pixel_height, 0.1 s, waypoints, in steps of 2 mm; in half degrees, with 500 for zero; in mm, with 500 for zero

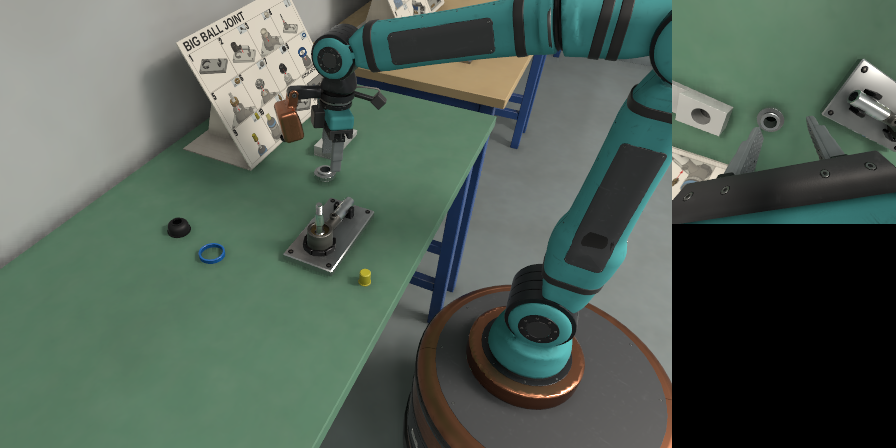R -6 615 931, -7 100 -2, 25 0 -97, 61. Camera 1506, 0 65 76, 100 -1 0

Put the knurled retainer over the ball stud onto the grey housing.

R326157437502498495500
